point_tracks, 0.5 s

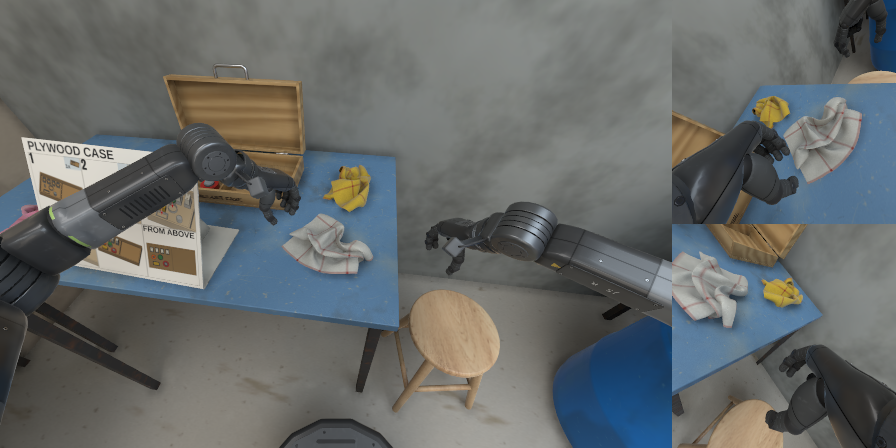R 244 76 618, 0 69 72, -28 -70 66, 59, tips 15 10 124, 24 84 126, 6 84 125, -10 40 66, -21 40 59. L -122 -22 604, -1 70 71, -69 51 -51, 32, tips 15 -23 124, 21 -70 125, 4 -70 125, -12 -71 122, -28 -73 109. Base. Head 0 42. Camera 560, 0 -69 -73
0: (457.4, 219.7, 0.531)
1: (449.7, 269.6, 0.592)
2: (431.3, 243.1, 0.644)
3: (0.015, 0.010, 0.124)
4: (0.024, 0.084, 0.126)
5: (0.006, 0.084, 0.125)
6: (-0.010, 0.040, 0.066)
7: (-0.021, 0.040, 0.059)
10: (273.1, 168.5, 0.518)
11: (271.9, 219.1, 0.590)
12: (290.0, 207.9, 0.617)
13: (0.015, -0.023, 0.124)
14: (0.021, -0.070, 0.125)
15: (0.004, -0.070, 0.125)
16: (-0.012, -0.071, 0.122)
17: (-0.028, -0.073, 0.109)
base: (0.000, 0.000, 0.000)
head: (-0.001, 0.732)

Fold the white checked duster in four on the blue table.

0: (457.3, 219.7, 0.531)
1: (449.7, 269.6, 0.592)
2: (431.2, 243.1, 0.644)
4: (0.024, 0.083, 0.126)
6: (-0.010, 0.041, 0.066)
7: (-0.021, 0.040, 0.060)
10: (279.8, 195.0, 0.578)
11: (278.4, 237.2, 0.653)
12: (295.1, 226.4, 0.678)
13: (0.015, -0.023, 0.125)
17: (-0.027, -0.073, 0.109)
head: (-0.002, 0.733)
